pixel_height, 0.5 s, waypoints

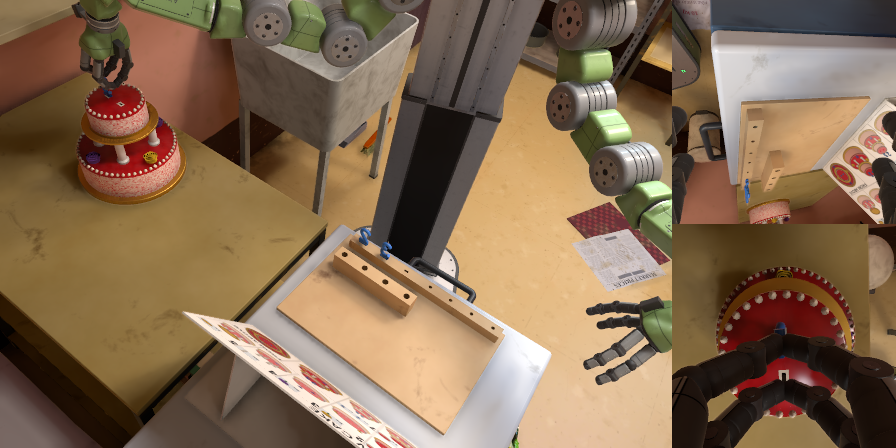R -430 720 972, -20 97 15, 62 0 79, 0, tips 19 -5 144, 18 4 144, -18 5 145, -18 -5 145. L 565 830 443, -58 81 6, -43 -25 -87, 126, tips 19 74 146, 18 -74 146, -18 -74 146, -18 74 146. Base. Camera 990, 7 77 64, 100 -10 0

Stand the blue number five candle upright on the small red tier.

R111087245500500500500t499526482i500463471m500460468r500540468 L597342159500500500500t500500500i500500500m500501500r500499500 B500500500
